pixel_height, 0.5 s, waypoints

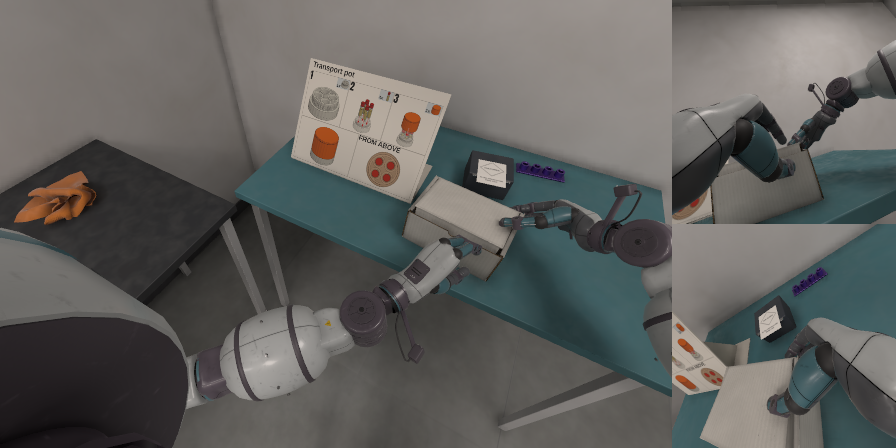R 412 564 490, -82 45 36, 54 40 74, 50, tips 23 10 153, 21 105 155, 8 54 93. L 271 552 357, 79 45 41, -28 87 -42, 17, tips 22 -31 154, 23 -84 155, 8 -54 93. Base. Head 29 50. Camera 673, 0 77 64, 100 0 0

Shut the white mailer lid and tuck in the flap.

R508219098516499486499t498501501i500500500m500500500 L467260121500500500499t500499500i500500500m500500500 B500500500
